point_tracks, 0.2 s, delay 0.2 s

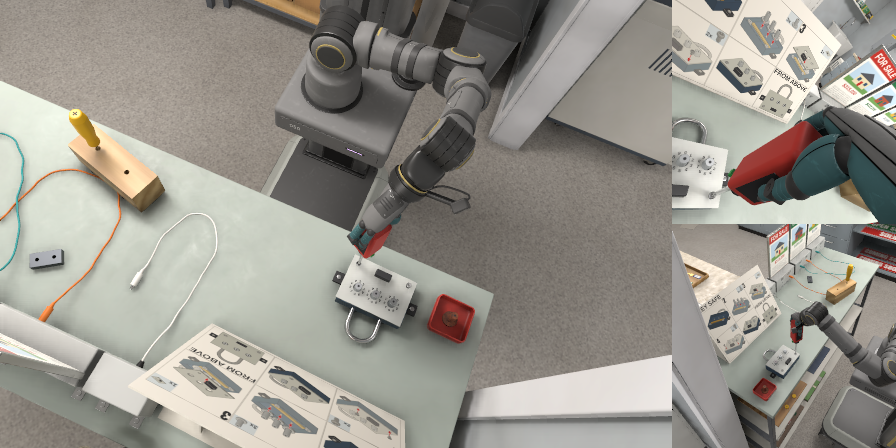R 65 19 843, -10 39 92, -82 49 -30, 36, tips 9 16 107, 18 64 107, 3 65 107. Base. Camera 990, 9 -38 -92
0: (385.5, 204.7, 0.733)
1: (385.0, 226.1, 0.851)
2: (359.2, 242.1, 0.835)
3: (0.009, 0.016, 0.107)
4: (0.018, 0.064, 0.107)
5: (0.003, 0.065, 0.107)
base: (0.000, 0.000, 0.000)

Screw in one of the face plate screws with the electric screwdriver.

0: (384.8, 207.8, 0.739)
1: (381.4, 230.2, 0.856)
2: (362.4, 242.0, 0.844)
3: (0.011, 0.041, 0.102)
4: (0.017, 0.049, 0.105)
5: (0.004, 0.054, 0.105)
